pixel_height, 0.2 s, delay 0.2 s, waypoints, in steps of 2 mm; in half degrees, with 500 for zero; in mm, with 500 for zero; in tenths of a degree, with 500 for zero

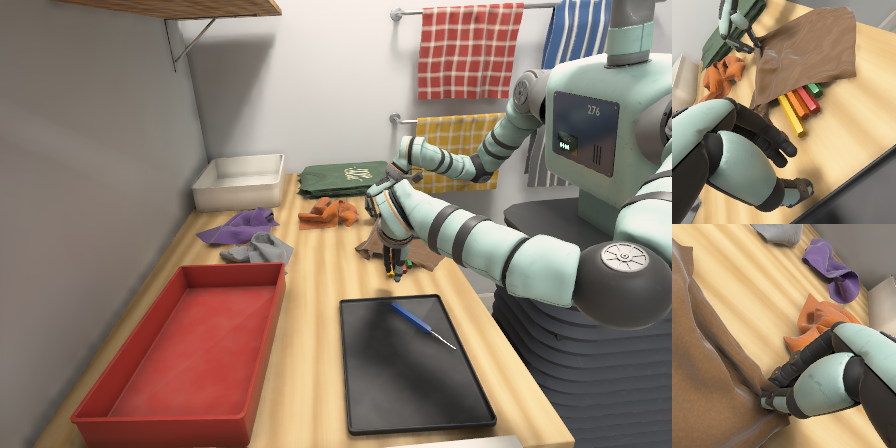R 96 453 1000, 0 100 -5, -100 0 -2, 0, tips 14 32 106, 18 44 106, 6 44 106. L 97 417 653, 0 100 0, 10 0 -100, 22, tips 13 -22 105, 17 -56 105, 3 -56 105. Base. Camera 1258, -2 43 90, 100 5 0

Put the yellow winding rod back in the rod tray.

R377215402499500501500t504536481i497477488m498488493 L393267421500466500500t500501499i500500500 B500500500
